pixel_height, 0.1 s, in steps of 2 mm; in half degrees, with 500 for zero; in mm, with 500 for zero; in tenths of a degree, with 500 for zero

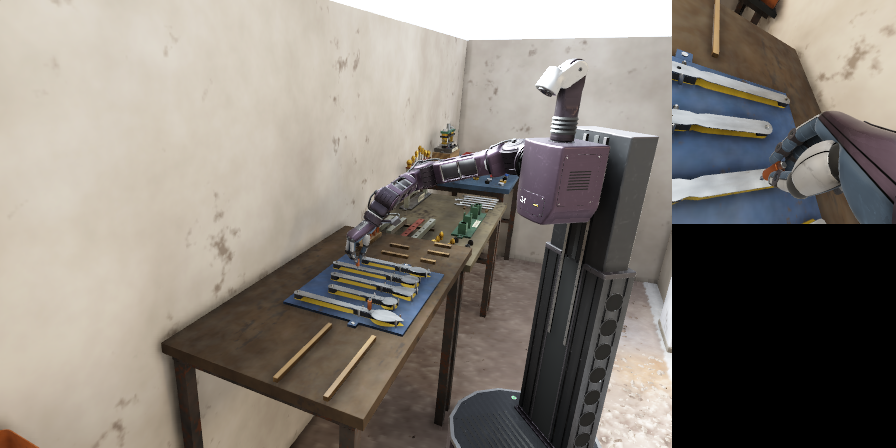R 76 547 1287, 0 100 0, -92 0 -38, 3, tips 12 33 104, 21 50 105, 5 47 104, -8 35 47, -18 35 43. Base. Camera 1462, 0 32 95, 100 -1 0

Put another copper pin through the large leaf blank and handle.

R358265457500500500497t502511496i499493498m500496498r500499501l500499501 B500500500
